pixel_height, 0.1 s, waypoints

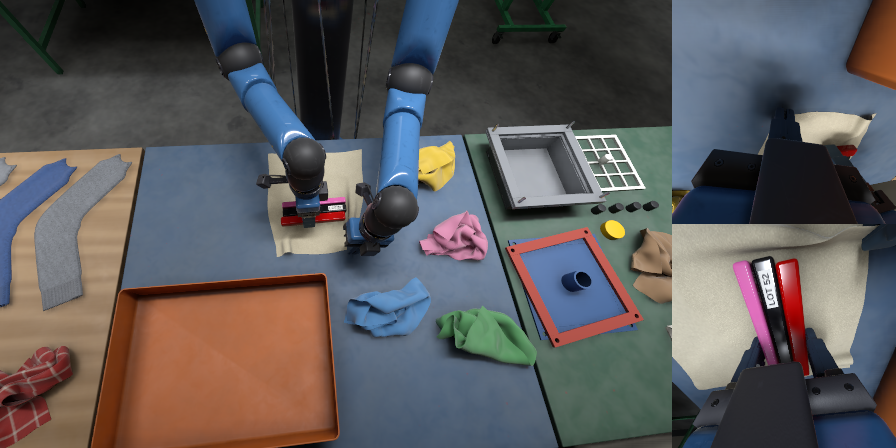R -32 681 318, 0 100 0, 13 0 -99, 58. L 80 685 227, -23 97 -1, -97 -23 -7, 2. Base. Camera 704, 5 92 39, 100 -6 0

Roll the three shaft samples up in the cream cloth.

R307211021500502500460 L352246020500500500498 B500500500
